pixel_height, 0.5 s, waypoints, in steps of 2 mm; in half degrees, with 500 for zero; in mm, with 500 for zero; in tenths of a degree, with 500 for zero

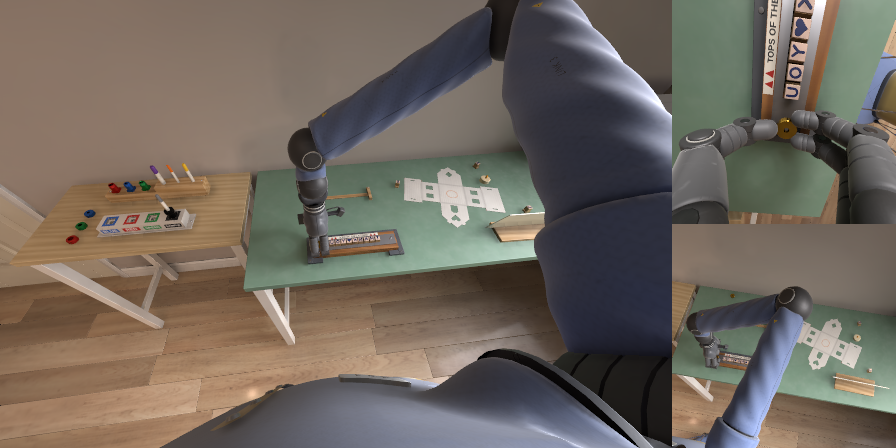R -60 673 450, 0 100 -1, 18 -1 -98, 15, tips 0 -19 159, 15 18 160, -15 19 160. Base. Camera 1503, 0 78 62, 100 0 0

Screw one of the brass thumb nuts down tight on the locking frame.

R318244415500611499485t500501499i500499500m500499500 B500500500
